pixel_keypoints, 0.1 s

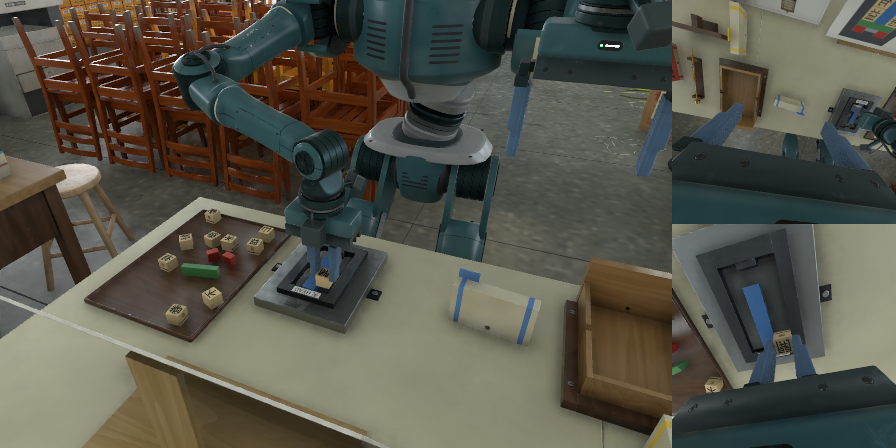R -19 78 751, 1 84 54, 91 21 -35, 23. L 244 -73 458, 2 84 54, -91 -21 36, 110. Base. Camera 538, -2 -84 -54

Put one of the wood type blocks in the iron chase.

R485477500478565498497573502 L775201500
